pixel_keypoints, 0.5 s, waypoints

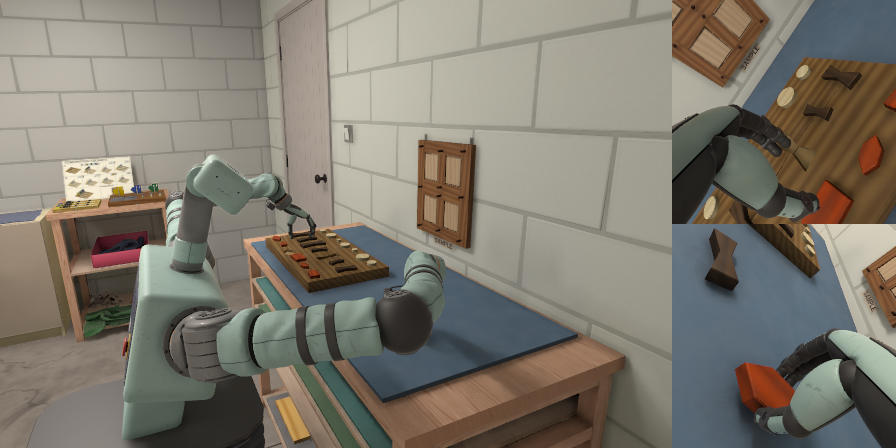R 190 243 1052, 4 96 27, 7 -27 96, 30, tips 13 16 104, 17 58 105, 3 59 105. L -119 39 1471, 3 96 27, -99 7 -14, 50, tips 13 -8 104, 17 -71 106, 3 -71 105. Base. Camera 568, -3 -96 -27

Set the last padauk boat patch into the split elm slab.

R558547520557618527560610511t502521495i500486496m500494498 L463465500453516499476514500t500500500i501499500m500500500 B500500500
